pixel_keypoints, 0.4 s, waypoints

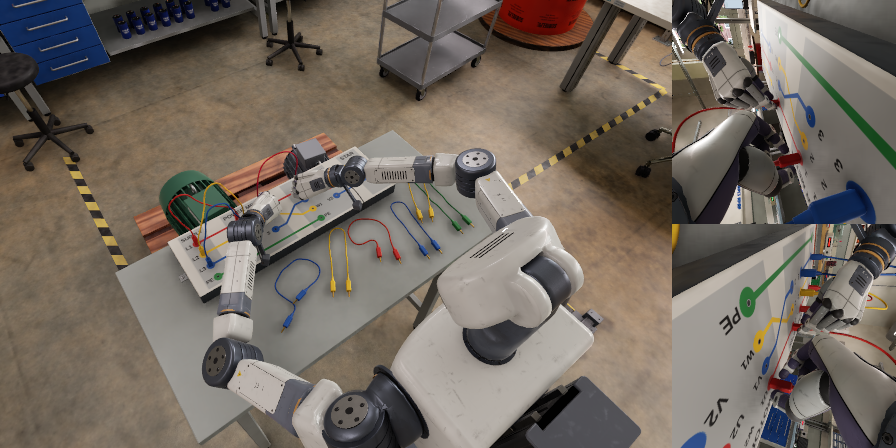R -116 -112 1291, -48 -13 87, -80 47 -37, 8, tips 15 31 123, 15 64 125, 7 45 63, -10 43 57, -22 41 51. L -227 -48 1236, -46 -17 87, -81 49 -33, 8, tips 14 -32 123, 15 -66 125, 7 -45 64, -10 -43 56, -22 -42 51. Base. Camera 1043, 2 -59 -81

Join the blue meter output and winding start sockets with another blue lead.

R489457468476449473465457470t500496501i500502500m499499510r500498508l500499507 L443495464424489466435480469t501504500i500500500m499500507r500503509l501503507 B500500500
